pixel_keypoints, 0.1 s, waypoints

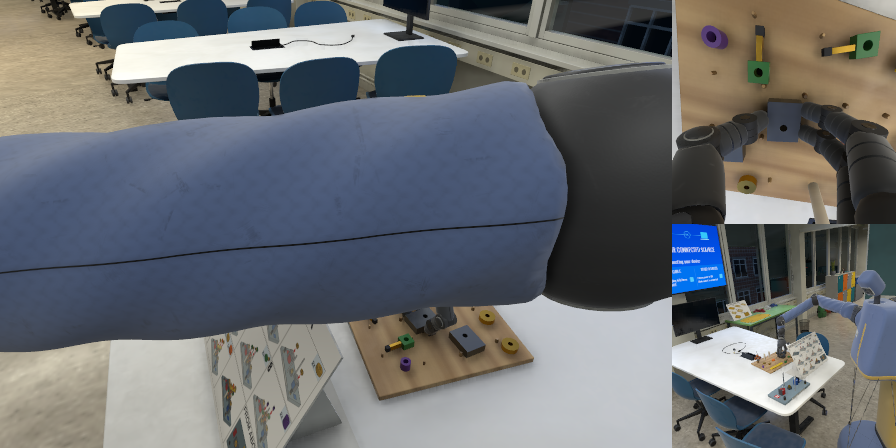R 162 172 844, 0 82 57, -44 -52 73, 35, tips 0 -29 176, 15 28 178, -15 28 177. Base. Camera 650, -1 -83 -56

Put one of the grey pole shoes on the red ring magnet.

R592553493591637501578616488t500517495i500487497m500488497 B500500501
